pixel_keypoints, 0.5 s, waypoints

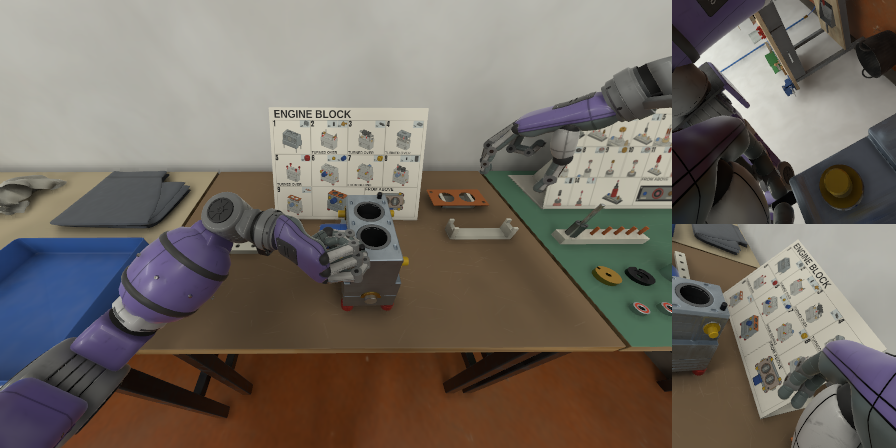R 317 -88 402, 0 71 71, -71 -50 50, 71, tips 15 4 124, 24 89 125, 6 89 125, -10 40 66. L 49 37 348, 95 -17 25, -30 -63 71, 0, tips 18 -36 105, 19 -56 107, 7 -44 65, -10 -42 57. Base. Head 0 45. Camera 1265, 0 -71 -71

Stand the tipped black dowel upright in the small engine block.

R722317500705442497647411503t500500500i500500500m500501500r500500500 L453559504527527509533544500t500497499i501502499m500500500r500501500 B500500500 E500500
